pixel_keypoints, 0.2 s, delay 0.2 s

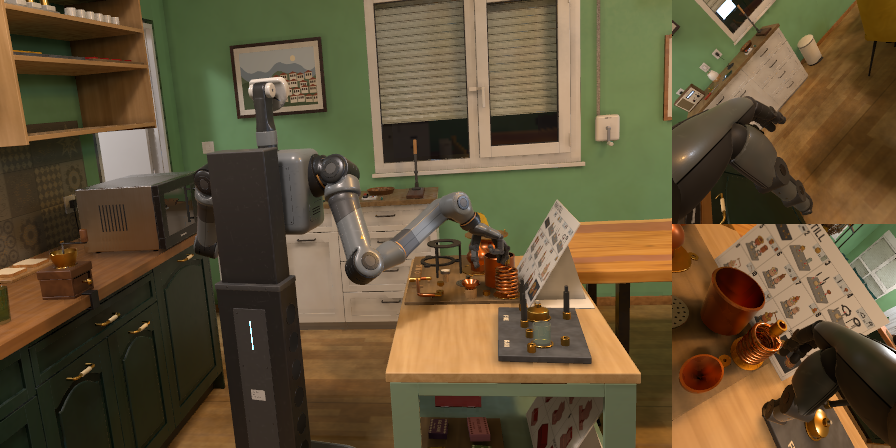R 477 116 1953, 12 99 11, 95 -14 28, 68, tips 17 4 123, 27 89 124, 6 89 125, -13 40 67. L -340 -62 2526, 8 98 20, -44 22 -87, 96, tips 17 13 122, 29 -106 123, 6 -107 125, -18 -107 121. Base. Camera 1464, -8 -98 -20

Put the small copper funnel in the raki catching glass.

R637499520628558522650553521t500500500i500500500m500500500r500500500 L412432500
